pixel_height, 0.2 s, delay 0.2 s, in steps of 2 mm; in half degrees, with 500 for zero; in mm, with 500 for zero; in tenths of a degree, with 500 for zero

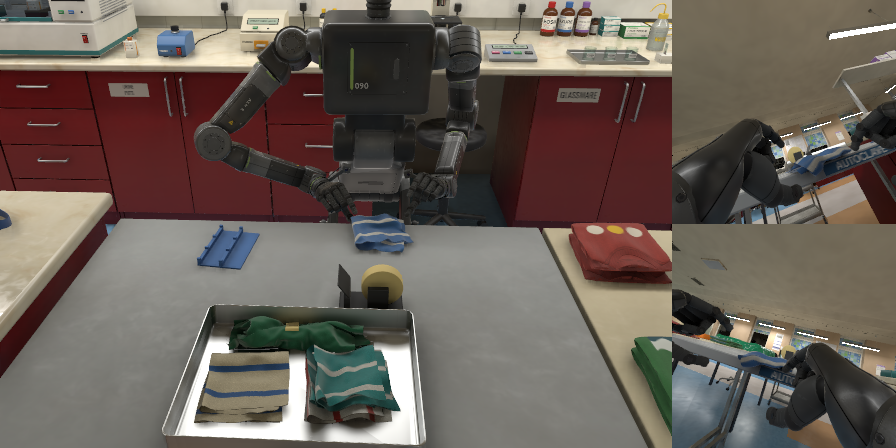R 42 736 1297, 52 50 -69, 0 -80 -59, 38, tips 15 11 125, 15 83 126, 6 44 74, -10 40 66, -21 39 60. L 186 699 1294, -55 30 -78, 1 93 35, 41, tips 15 -8 124, 15 -85 125, 7 -43 74, -10 -40 66, -21 -39 59. Base. Camera 1520, 0 51 86, 100 0 0

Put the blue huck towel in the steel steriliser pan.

R354211398475501500504t500498500i500503500m500500500r500500501l500500500 L397208403496500500499t500500500i500501500m500500500r500501499l500500500 B500500500
